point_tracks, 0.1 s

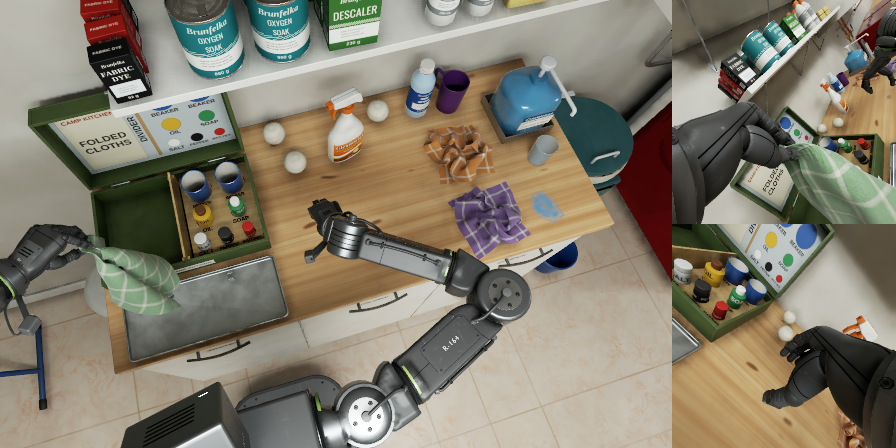R -35 7 1066, -3 34 94, -42 -86 30, 53, tips 13 7 105, 18 72 106, 3 72 105, -11 73 102, -24 74 92. L -438 38 799, 19 -2 98, -43 90 10, 0, tips 12 -30 105, 18 -43 106, 5 -42 107, -11 -38 102, -23 -40 92. Base. Camera 2077, 1 -37 -93
0: (319.7, 206.8, 0.953)
1: (326.4, 239.5, 1.055)
2: (313.7, 212.5, 1.077)
3: (0.013, 0.007, 0.105)
4: (0.018, 0.072, 0.106)
5: (0.003, 0.072, 0.105)
6: (-0.011, 0.073, 0.102)
7: (-0.024, 0.074, 0.092)
10: (23.1, 249.8, 0.681)
11: (80.2, 249.9, 0.800)
12: (84.5, 239.6, 0.798)
13: (0.012, -0.030, 0.105)
14: (0.018, -0.043, 0.106)
15: (0.005, -0.042, 0.107)
16: (-0.011, -0.038, 0.102)
17: (-0.023, -0.040, 0.092)
base: (0.000, 0.000, 0.000)

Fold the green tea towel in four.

0: (320.2, 206.9, 0.953)
1: (326.8, 239.7, 1.055)
2: (314.0, 212.5, 1.077)
7: (-0.023, 0.074, 0.092)
10: (23.6, 249.8, 0.681)
11: (80.6, 249.9, 0.799)
12: (84.9, 239.6, 0.798)
13: (0.016, -0.063, 0.089)
14: (0.016, -0.023, 0.096)
15: (0.004, -0.031, 0.100)
base: (-0.002, -0.021, 0.002)
